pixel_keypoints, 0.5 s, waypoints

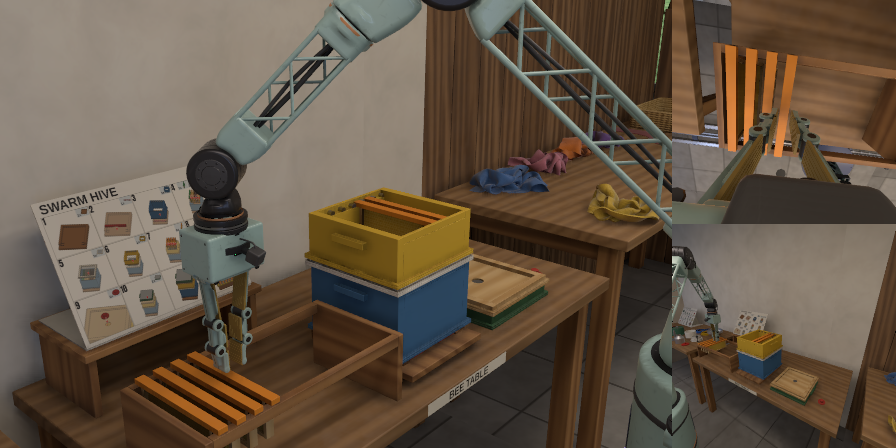R -188 228 1363, 1 94 33, 68 -25 69, 25. Base. Camera 874, -1 -94 -34

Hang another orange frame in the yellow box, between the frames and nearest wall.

R390618506385716506404702506 B500500500
